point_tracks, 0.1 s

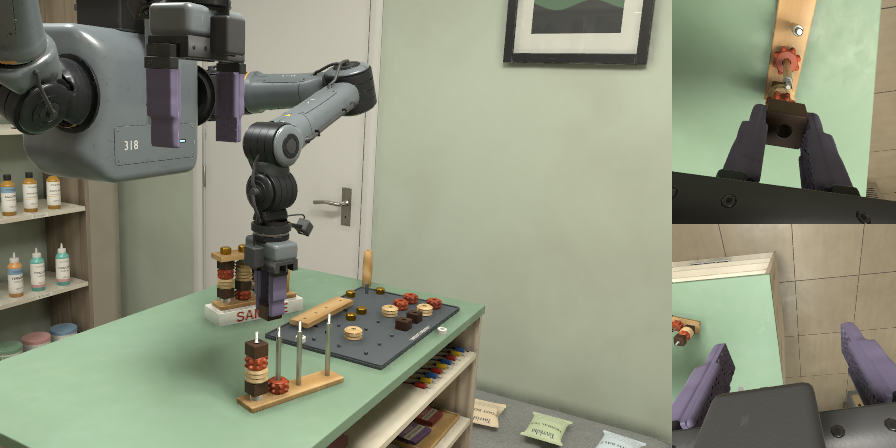R -141 -94 669, -4 98 20, -43 17 -89, 94. L -118 146 1154, -4 98 20, 65 18 -74, 30. Base. Camera 563, 4 -98 -20
0: (197.7, 10.2, 0.644)
1: (229.9, 129.6, 0.719)
2: (161.3, 134.1, 0.618)
10: (270.0, 239.1, 1.130)
11: (277.1, 308.5, 1.135)
12: (261.1, 300.9, 1.173)
base: (0.000, 0.000, 0.000)

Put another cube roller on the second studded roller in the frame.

0: (197.7, 10.1, 0.644)
1: (229.9, 129.5, 0.719)
2: (161.3, 134.1, 0.618)
10: (274.4, 241.2, 1.137)
11: (276.8, 308.0, 1.153)
12: (269.9, 304.8, 1.169)
